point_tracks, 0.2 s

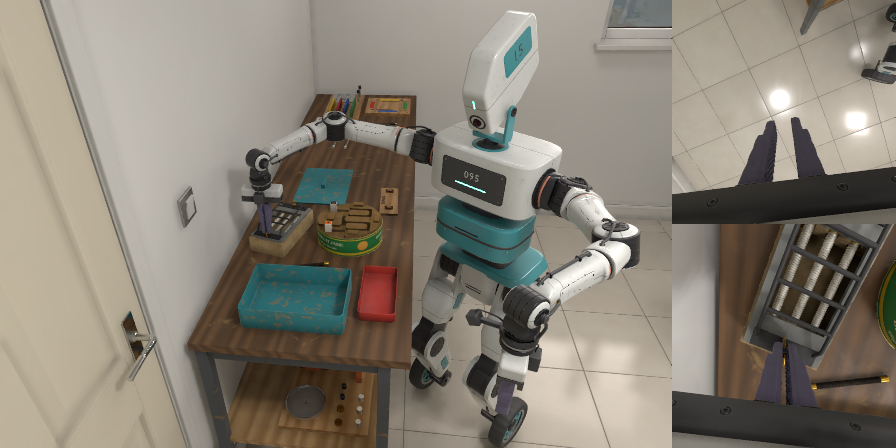R -234 17 1701, 3 84 55, 99 6 -15, 6. L 339 361 1014, 3 84 54, 39 -51 77, 21. Base. Camera 1025, -3 -84 -54
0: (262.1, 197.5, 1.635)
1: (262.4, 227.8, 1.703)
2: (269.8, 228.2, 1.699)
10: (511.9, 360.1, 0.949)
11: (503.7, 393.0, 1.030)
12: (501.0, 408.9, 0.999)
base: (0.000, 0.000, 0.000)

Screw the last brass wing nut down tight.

0: (261.8, 197.4, 1.636)
1: (263.0, 227.7, 1.703)
2: (268.6, 228.2, 1.699)
10: (511.9, 360.2, 0.949)
11: (503.7, 393.1, 1.030)
12: (501.0, 409.0, 0.999)
